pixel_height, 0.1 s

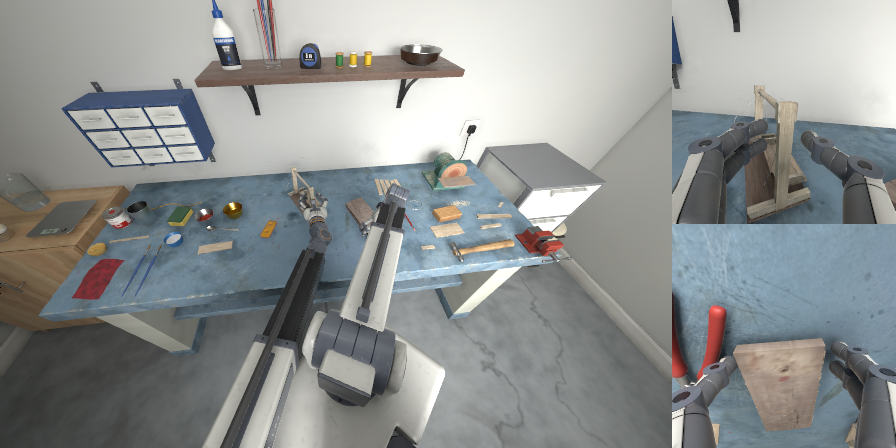R 167 729 644, -15 95 26, -91 -3 -42, 102, tips 0 -61 146, 12 59 147, -12 59 147. L -103 634 735, -20 2 98, 98 -1 20, 36, tips 0 27 145, 12 -26 146, -12 -26 146. Camera 750, 0 74 67, 100 0 0

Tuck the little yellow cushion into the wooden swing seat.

R374225030500501500501i500501500m500500500 L312198115500500500504t500502500i500498500m500498500
